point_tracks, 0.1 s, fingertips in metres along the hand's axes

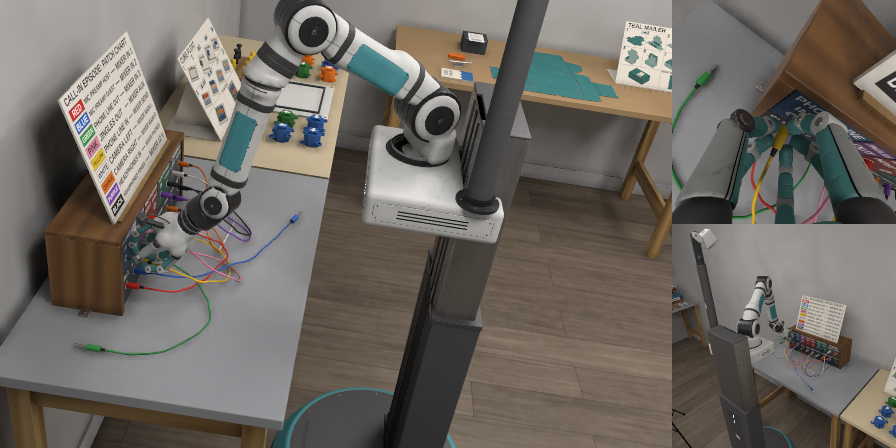R -432 72 1652, -76 48 43, 32 -29 90, 23, tips 0 -20 145, 18 -6 145, 10 14 144, -10 18 145, -18 -9 145. Camera 1169, 13 -83 -55
0: (177.3, 229.3, 1.601)
1: (135.7, 258.4, 1.633)
2: (146.4, 252.1, 1.672)
3 thumb: (0.000, -0.020, 0.145)
4 index: (0.018, -0.006, 0.145)
5 middle: (0.010, 0.014, 0.144)
6 ring: (-0.010, 0.018, 0.145)
7 little: (-0.018, -0.009, 0.145)

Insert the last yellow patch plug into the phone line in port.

0: (177.6, 229.4, 1.601)
1: (133.6, 259.9, 1.625)
2: (148.9, 250.8, 1.680)
3 thumb: (0.000, -0.028, 0.147)
4 index: (0.026, -0.009, 0.147)
5 middle: (0.016, 0.022, 0.147)
6 ring: (-0.020, 0.025, 0.147)
7 little: (-0.030, -0.009, 0.147)
